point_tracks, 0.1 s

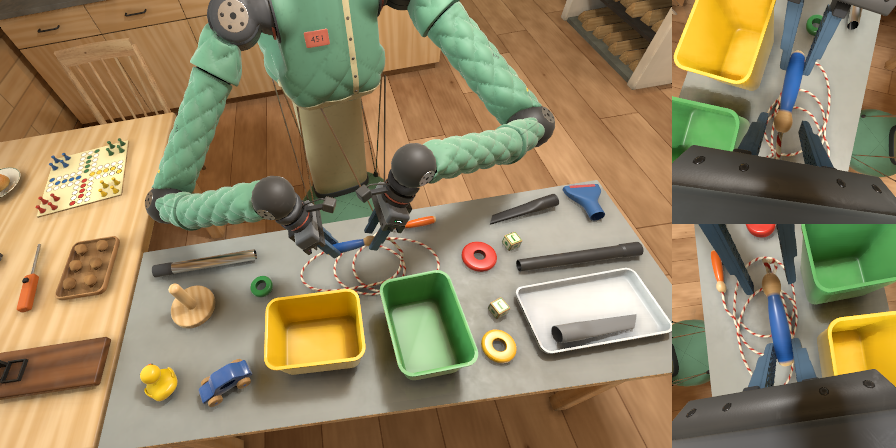R -6 56 878, 57 52 64, 14 70 -70, 23. L 85 30 870, -33 70 63, -15 -70 70, 44. Camera 915, -12 -58 -81
0: (300.5, 220.0, 0.802)
1: (331.3, 240.0, 0.893)
2: (333.8, 253.6, 0.863)
10: (393.4, 197.7, 0.794)
11: (368.5, 226.3, 0.893)
12: (374.4, 246.0, 0.848)

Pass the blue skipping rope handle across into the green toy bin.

0: (300.5, 219.8, 0.802)
1: (332.0, 243.2, 0.885)
2: (333.2, 249.8, 0.871)
10: (390.1, 202.7, 0.804)
11: (365.7, 230.5, 0.902)
12: (371.4, 250.3, 0.857)
